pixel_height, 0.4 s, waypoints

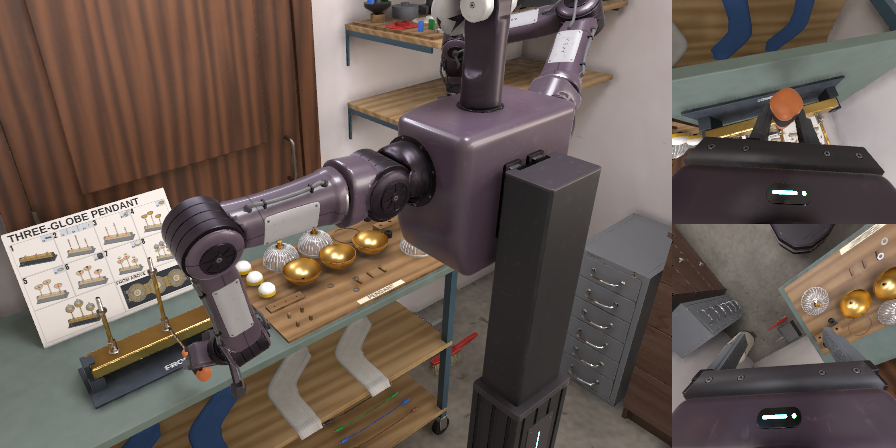R 319 568 1463, 6 100 -3, -99 6 -13, 110. L -338 837 896, -62 66 42, -75 -34 -56, 33. Base. Camera 933, -2 49 87, 100 4 0

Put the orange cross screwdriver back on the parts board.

R458137365500500500500 L195360097495501507467 B500500500
